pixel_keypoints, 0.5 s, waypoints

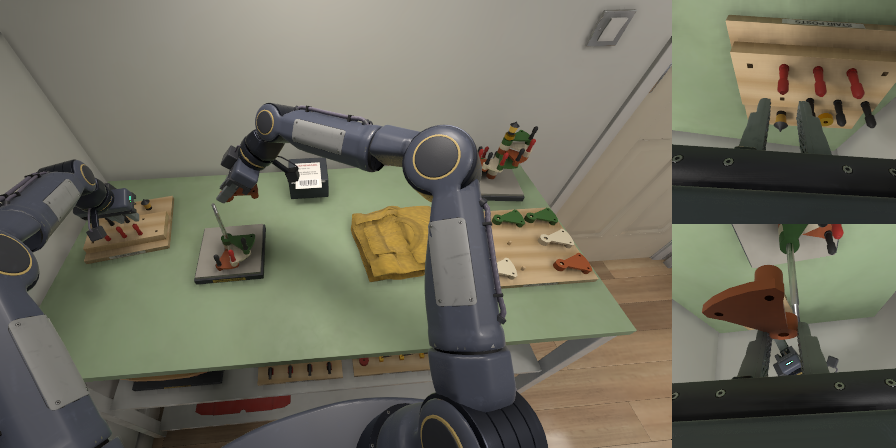R -249 -72 729, -65 51 56, 2 76 -65, 25. L -533 -16 835, -9 30 95, -98 16 -14, 25. Base. Head -15 49. Camera 728, 0 -65 -76

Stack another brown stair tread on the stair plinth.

R399398488375441484372457493 L264464500 B500500500
